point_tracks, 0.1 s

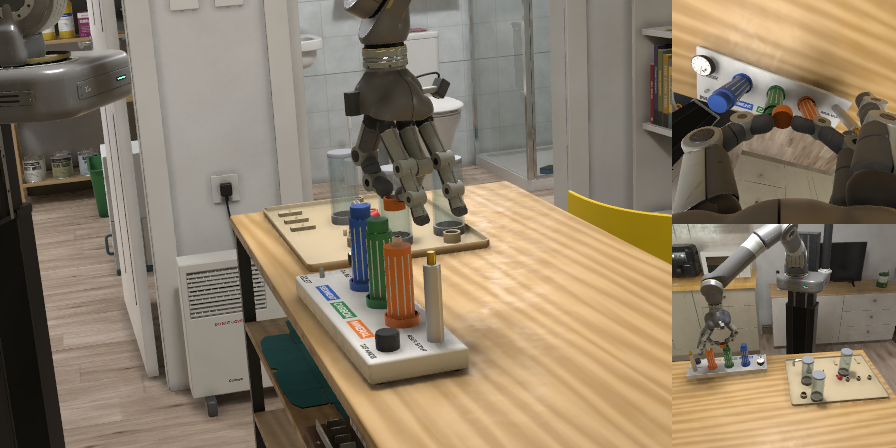R 80 -37 1523, 8 97 24, 53 16 -84, 20, tips 0 -25 158, 30 101 174, 0 19 160, -30 100 174. Base. Camera 534, -7 -97 -25
0: (387.8, 108.5, 1.494)
1: (385.8, 194.1, 1.540)
2: (402.6, 198.2, 1.506)
3: (0.000, -0.025, 0.158)
4: (0.030, 0.101, 0.174)
5: (0.000, 0.019, 0.160)
6: (-0.030, 0.100, 0.174)
base: (0.000, 0.000, 0.000)

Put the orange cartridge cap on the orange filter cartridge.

0: (388.4, 115.1, 1.442)
1: (389.9, 204.4, 1.480)
2: (400.9, 207.1, 1.459)
3: (0.000, -0.021, 0.156)
5: (0.000, 0.014, 0.158)
